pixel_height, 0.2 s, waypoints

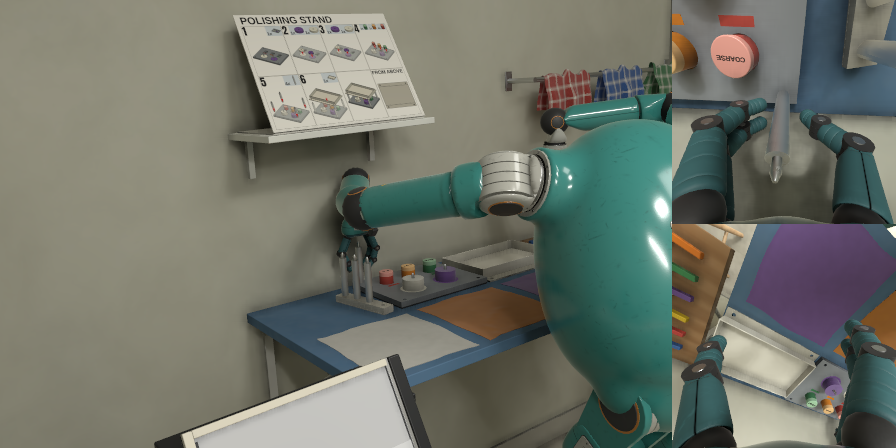R 561 377 1726, 0 100 -1, -39 -1 -92, 126, tips 0 -75 146, 12 74 147, -12 74 147. L 25 489 1720, -3 99 12, -86 3 -51, 36, tips 0 26 145, 12 -27 147, -12 -27 146. Base. Camera 558, -2 21 98, 100 7 0

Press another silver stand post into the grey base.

R554209181 L357263070t500500500i500501500m500500500 B500500500
